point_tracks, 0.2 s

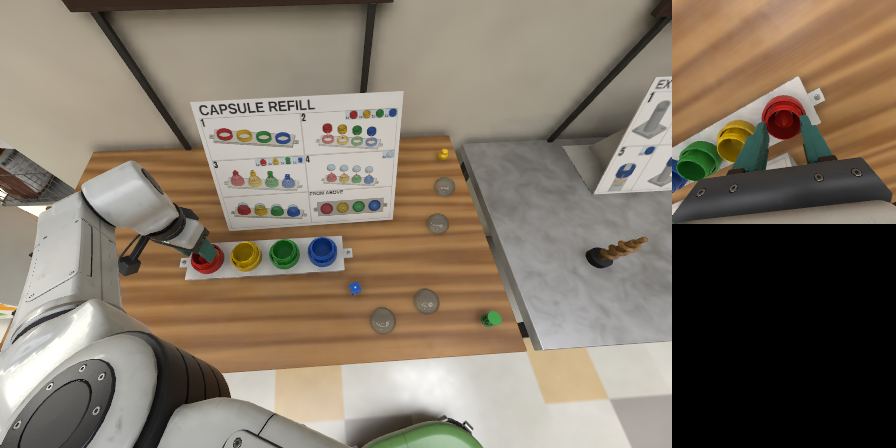R -301 61 585, 0 47 88, -97 -23 12, 44. Base. Head -15 62. Camera 608, 0 -47 -88
0: (168.2, 225.3, 0.479)
1: (211.8, 254.1, 0.581)
2: (185.4, 247.1, 0.589)
base: (0.000, 0.000, 0.000)
head: (-0.262, 1.081)

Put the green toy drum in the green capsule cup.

0: (171.8, 222.9, 0.463)
1: (216.1, 252.9, 0.565)
2: (188.9, 245.7, 0.573)
head: (-0.262, 1.079)
